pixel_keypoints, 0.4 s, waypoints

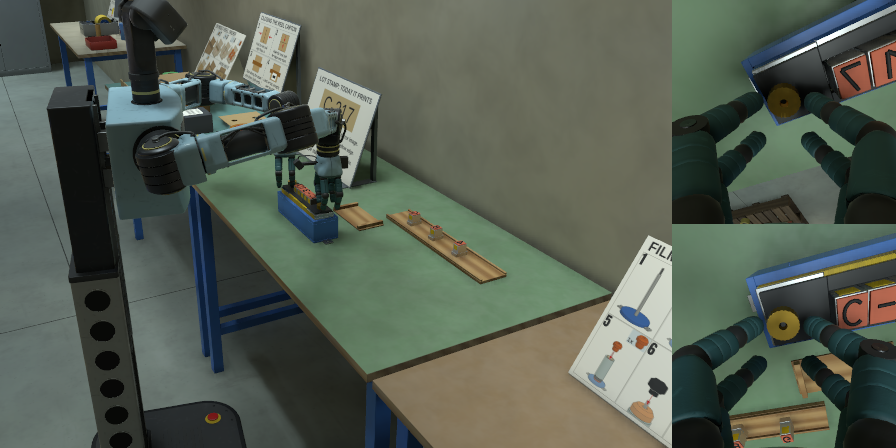R -21 -59 1827, 0 91 42, -25 -41 88, 30, tips 19 -23 131, 19 23 131, -19 23 131, -19 -23 131. L -144 -127 1975, 0 90 43, 5 43 -90, 30, tips 19 23 131, 19 -24 131, -19 -23 131, -19 23 131. Base. Camera 826, 0 -91 -42

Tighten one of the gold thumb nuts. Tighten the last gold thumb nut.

R489402506495468510484461500t500500500i500500500m500500500r500500500 L449376496455440496444431495t500500500i500501500m500500500r500500500 B500500500
